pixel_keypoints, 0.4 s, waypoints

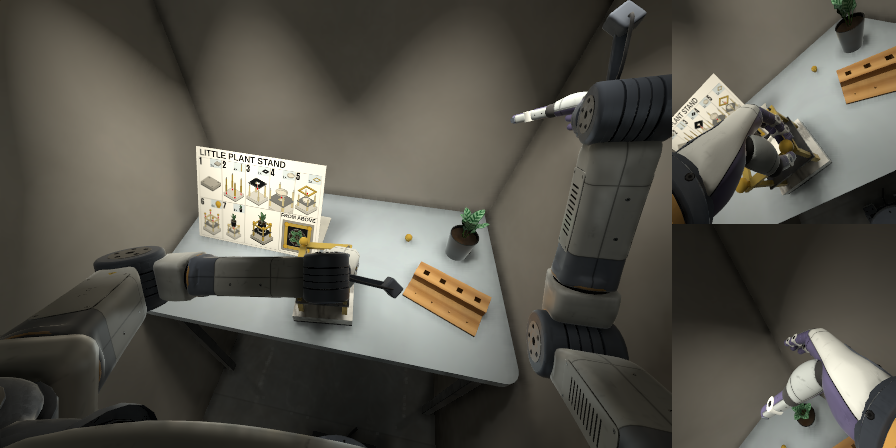R 386 -200 508, -20 -22 96, 97 -18 16, 96, tips 15 -12 123, 21 106 124, 4 106 125, -13 107 122, -28 104 102. L 24 135 628, 0 66 75, -22 73 -65, 17, tips 15 -31 124, 24 -62 125, 7 -63 125, -10 -40 62, -21 -39 56. Base. Camera 1568, 0 -66 -75

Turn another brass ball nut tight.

R785316500681342500734331500t500500500i500500500r500500500 L511541500506592511512583489t500491498i499504499m499505499r500499495l500499497 B499500500
